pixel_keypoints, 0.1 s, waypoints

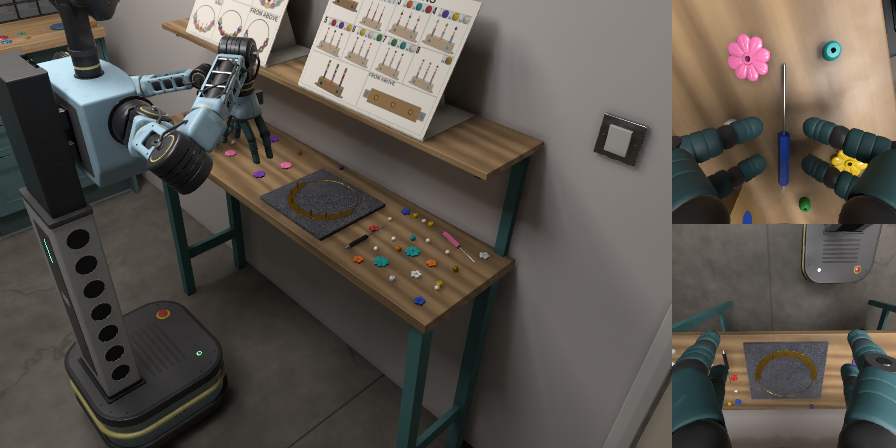R -211 -185 1345, -1 81 58, -67 -44 60, 112, tips 19 -66 131, 19 66 131, -19 66 131, -19 -66 131. L -396 -273 1898, 8 85 52, -94 24 -25, 29, tips 19 22 109, 19 -24 109, -19 -23 109, -19 23 109. Base. Camera 1706, 1 -81 -58

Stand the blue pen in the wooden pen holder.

R406310500426397500394367500r500500500 L376331507375384505388381504t500497499i500504498m500504498r500496498 B500500500
